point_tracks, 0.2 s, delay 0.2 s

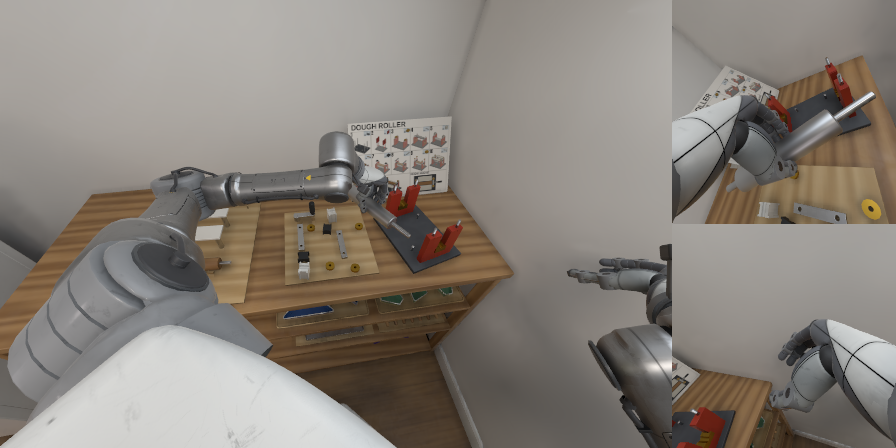R 465 83 442, -11 -3 99, 99 -11 10, 50, tips 13 18 134, 25 84 135, 6 84 136, -11 84 132. L 102 -54 714, 2 67 74, -79 46 -39, 34, tips 14 -25 134, 25 -75 135, 6 -75 136, -11 -75 132. Base. Head 36 47. Camera 689, 0 -68 -73
0: (698.4, 289.2, 0.323)
1: (576.1, 271.6, 0.439)
2: (610.1, 266.8, 0.446)
3: (0.013, 0.018, 0.134)
4: (0.025, 0.084, 0.135)
5: (0.006, 0.084, 0.136)
6: (-0.011, 0.084, 0.132)
10: (374.0, 170.2, 0.625)
11: (363.2, 208.4, 0.704)
12: (376.8, 200.4, 0.725)
13: (0.014, -0.025, 0.134)
14: (0.025, -0.075, 0.135)
15: (0.006, -0.075, 0.136)
16: (-0.011, -0.075, 0.132)
base: (0.000, 0.000, 0.000)
head: (0.630, 0.819)

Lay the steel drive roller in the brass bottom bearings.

0: (699.1, 289.6, 0.323)
1: (576.5, 271.8, 0.438)
2: (610.3, 267.0, 0.446)
4: (0.025, 0.083, 0.136)
10: (423.7, 160.6, 0.642)
11: (408.3, 197.6, 0.724)
12: (418.7, 193.6, 0.736)
13: (0.016, -0.060, 0.121)
14: (0.023, -0.055, 0.129)
15: (0.006, -0.064, 0.132)
16: (-0.011, -0.069, 0.130)
head: (0.628, 0.819)
